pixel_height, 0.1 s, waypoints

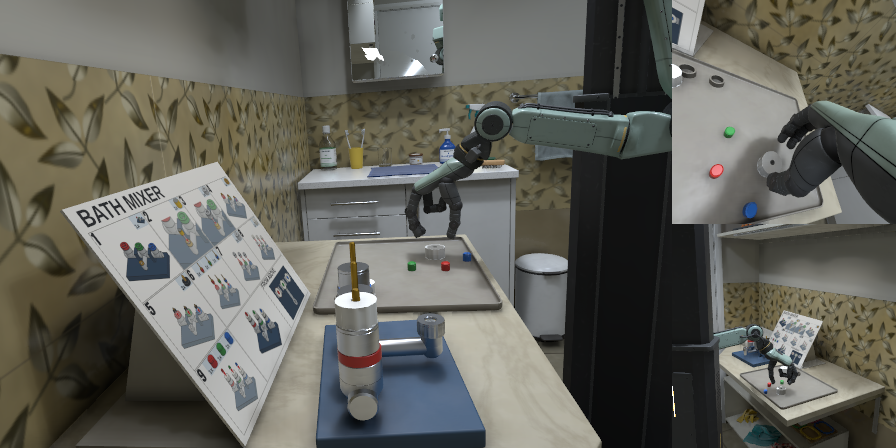R 201 270 1016, 0 100 0, -83 0 55, 54, tips 19 20 149, 31 92 150, 8 93 150, -13 49 79. Base. Camera 337, -2 23 97, 100 7 0

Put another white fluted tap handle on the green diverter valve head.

R434238047500500500501t499501500i500499500m500500500r500500500
